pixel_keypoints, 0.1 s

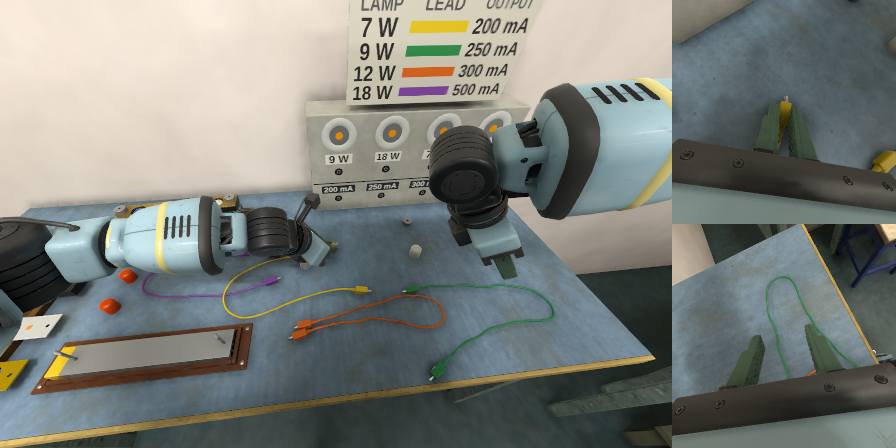R 275 55 381, 61 60 52, -11 71 -70, 49. L -16 56 565, 48 20 85, 68 53 -51, 12. Base. Head 0 46. Camera 460, 0 -70 -72

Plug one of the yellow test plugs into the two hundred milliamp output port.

R641480502 L463522507495536512490529501 B500500500
